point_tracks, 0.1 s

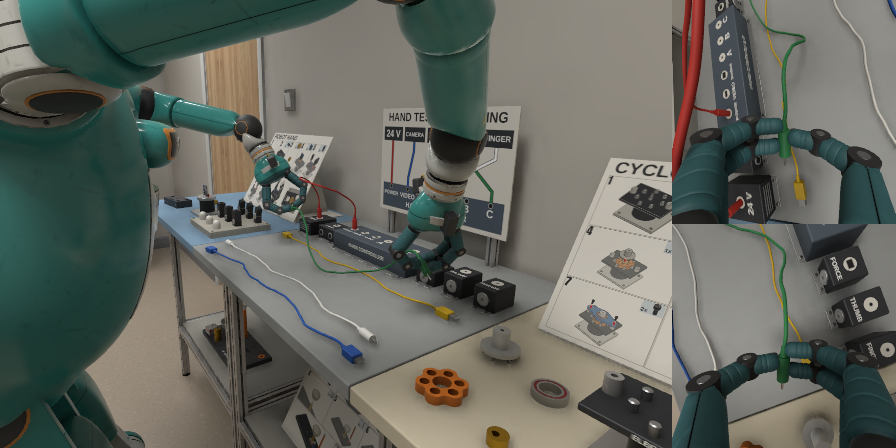R 142 73 693, -9 81 58, 96 -9 28, 5, tips 0 -12 128, 12 9 130, -12 10 130. L -103 -35 1036, 50 86 -4, -85 49 -18, 5, tips 0 12 128, 12 -9 130, -12 -10 130. Base. Camera 1126, 1 -97 -25
0: (437.2, 206.7, 0.624)
1: (413.6, 267.7, 0.690)
2: (427.2, 265.9, 0.697)
3: (0.000, -0.012, 0.128)
4: (0.012, 0.009, 0.130)
5: (-0.012, 0.010, 0.130)
10: (269.5, 167.4, 1.041)
11: (289.1, 211.4, 1.033)
12: (297.8, 206.6, 1.038)
13: (0.000, 0.012, 0.128)
14: (0.012, -0.009, 0.130)
15: (-0.012, -0.010, 0.130)
base: (0.000, 0.000, 0.000)

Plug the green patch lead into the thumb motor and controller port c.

0: (441.6, 203.0, 0.611)
1: (420.9, 254.0, 0.699)
2: (432.5, 253.3, 0.701)
3: (0.000, -0.002, 0.122)
4: (0.012, 0.000, 0.125)
5: (-0.012, 0.001, 0.125)
10: (277.0, 168.0, 1.023)
11: (306.3, 204.8, 0.997)
12: (312.6, 199.5, 1.001)
13: (0.000, 0.002, 0.121)
14: (0.012, 0.000, 0.125)
15: (-0.012, -0.001, 0.125)
